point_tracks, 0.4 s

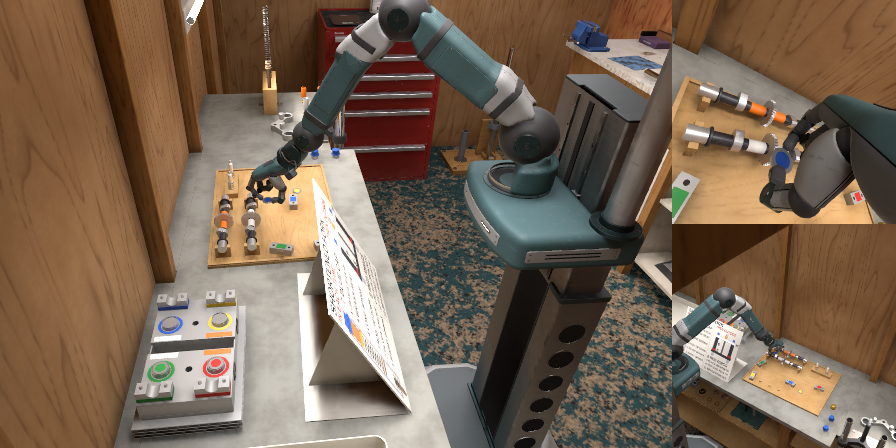R -181 -59 1324, -2 81 58, -93 -22 28, 13, tips 18 27 107, 18 65 108, 6 45 62. Base. Camera 846, 2 -81 -58
0: (263.8, 161.0, 1.254)
1: (272.3, 202.3, 1.319)
2: (261.1, 199.6, 1.328)
3: (0.018, 0.027, 0.107)
4: (0.018, 0.065, 0.108)
5: (0.006, 0.045, 0.062)
base: (0.000, 0.000, 0.000)

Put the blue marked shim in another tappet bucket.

0: (231.7, 167.1, 1.142)
1: (240.6, 210.9, 1.211)
2: (232.8, 209.9, 1.214)
3: (0.018, 0.031, 0.105)
4: (0.019, 0.060, 0.106)
base: (0.000, 0.000, 0.001)
